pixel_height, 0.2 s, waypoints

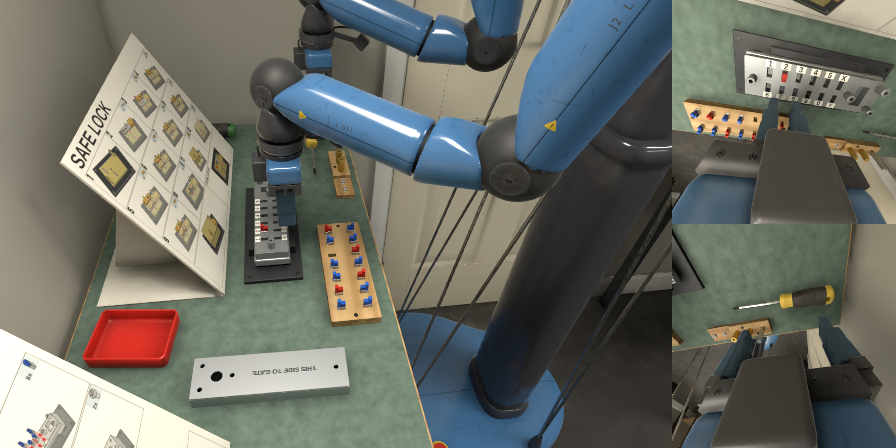R -30 461 900, 0 100 0, -13 0 99, 94. L -72 500 584, 0 100 0, -13 0 99, 19. Base. Camera 575, 1 67 74, 100 -2 0

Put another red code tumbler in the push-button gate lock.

R317102114500500500500 L308213064500500500504 B500499499
